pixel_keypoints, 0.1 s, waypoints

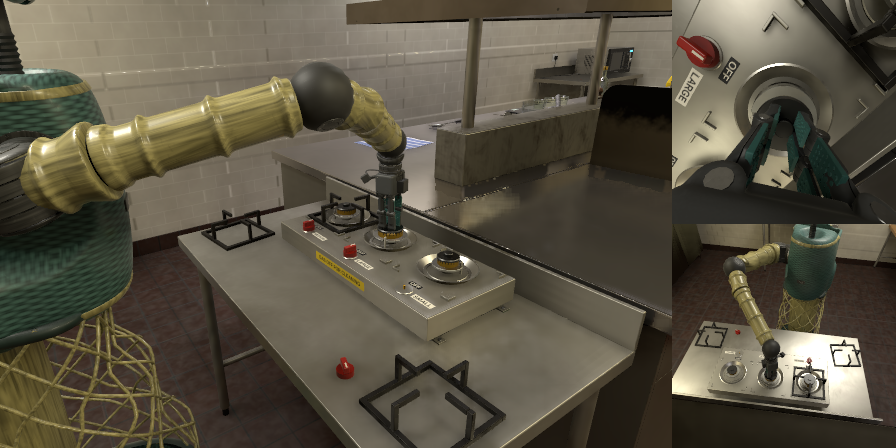R 156 -10 1338, 4 92 38, 55 -34 76, 22. Base. Camera 1475, -3 -92 -38

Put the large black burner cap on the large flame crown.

R553435501550497504555492497 B500500500
